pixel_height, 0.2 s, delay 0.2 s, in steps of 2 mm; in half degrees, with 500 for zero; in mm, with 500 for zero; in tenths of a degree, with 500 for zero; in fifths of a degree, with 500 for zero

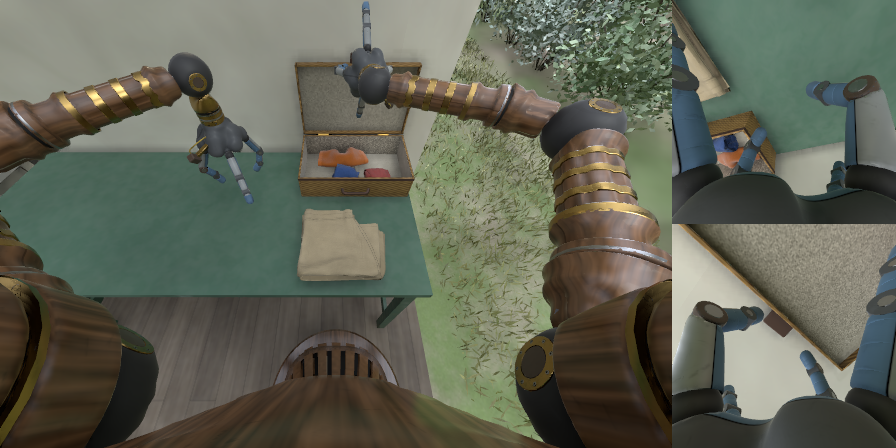R 85 335 855, -3 24 97, -100 0 -3, 84, tips 0 -52 179, 145 0 159, 0 52 179, -146 0 157. L -312 509 539, 0 100 1, -89 1 -46, 90, tips 0 55 179, 146 0 158, 0 -55 179, -146 0 157. Base. Head 0 56. Camera 1545, 0 83 55, 100 0 0

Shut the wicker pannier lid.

R359061607514506500499t500500500i502500498m500500500r500500500 L238171517500500500500t500500500i500500500m500500500r500500500 B500500500
